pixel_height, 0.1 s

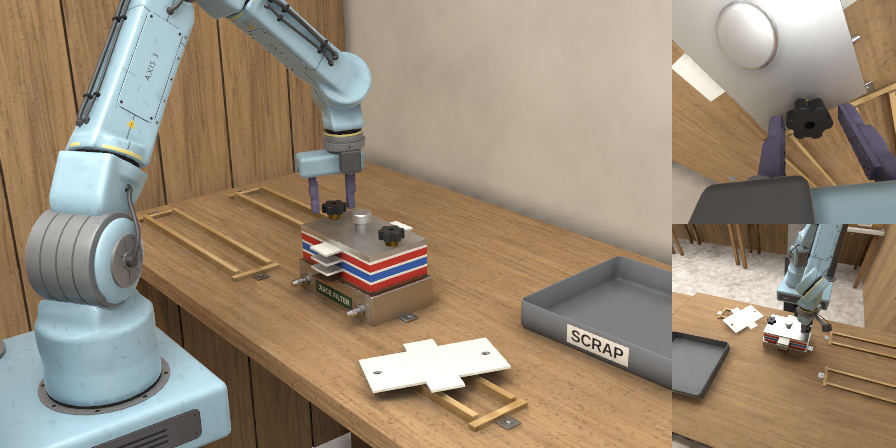R -7 494 1438, 1 100 0, -97 0 -26, 47. Base. Camera 634, -2 35 94, 100 5 0

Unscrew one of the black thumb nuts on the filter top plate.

R344202140500557500500
